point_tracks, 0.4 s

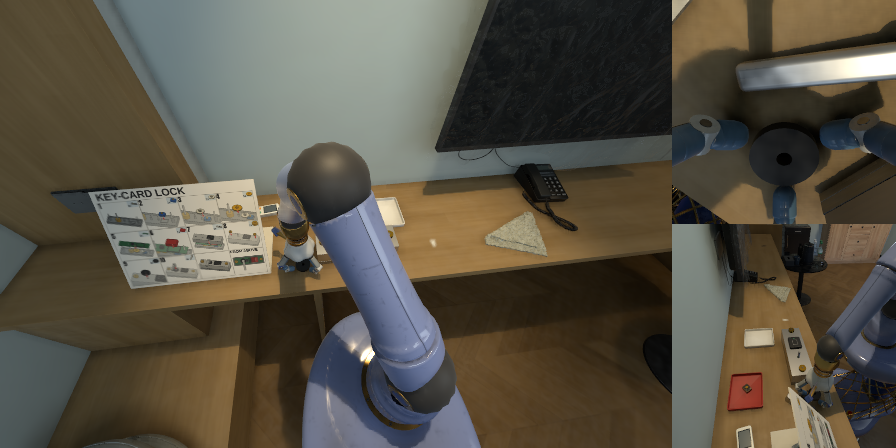R -108 133 787, -1 62 78, 90 -35 28, 55, tips 0 -35 137, 31 18 136, -31 18 136. Camera 701, 0 -63 -78
0: (297.7, 243.2, 0.693)
1: (291.0, 268.2, 0.777)
2: (312.5, 259.2, 0.798)
3: (0.000, -0.035, 0.137)
4: (0.031, 0.018, 0.136)
5: (-0.031, 0.018, 0.136)

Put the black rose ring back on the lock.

0: (297.4, 244.3, 0.695)
1: (292.9, 268.3, 0.781)
2: (311.0, 260.3, 0.799)
3: (0.000, -0.030, 0.133)
4: (0.026, 0.015, 0.132)
5: (-0.026, 0.015, 0.132)
